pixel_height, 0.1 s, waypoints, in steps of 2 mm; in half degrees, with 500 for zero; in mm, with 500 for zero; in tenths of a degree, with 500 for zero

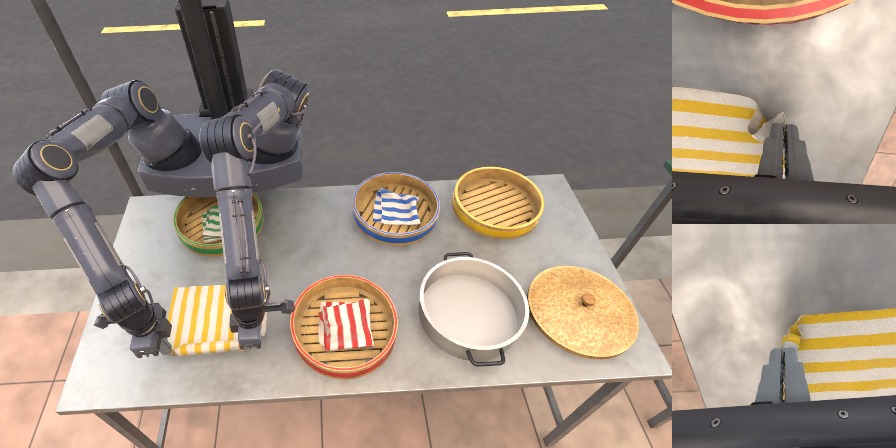R -437 1007 481, 8 100 1, -8 0 100, 2. L -224 1008 497, -8 100 0, 8 0 -100, 2. Base. Camera 1796, -2 76 65, 100 2 0

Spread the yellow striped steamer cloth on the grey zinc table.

R166359383500501501498 L255352383499500500498 B500500500
